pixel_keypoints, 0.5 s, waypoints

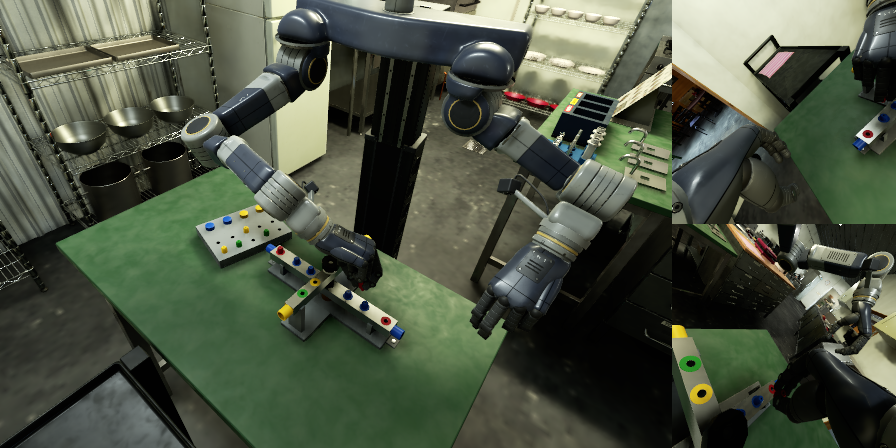R 49 112 723, 15 85 51, 98 -6 -20, 4, tips 15 37 125, 23 57 126, 6 57 126, -10 43 56, -22 42 51. L 247 148 579, -7 77 64, 75 -38 54, 37, tips 15 -21 125, 23 -72 125, 6 -73 125, -10 -40 66, -21 -39 60. Base. Camera 1527, 6 -77 -64

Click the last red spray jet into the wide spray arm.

R539549514542622507551621508t499519492i499490496m500489494r500500500l501499501 L683559500t500501500i500500500m500500500r500500500l500500500 B500500500
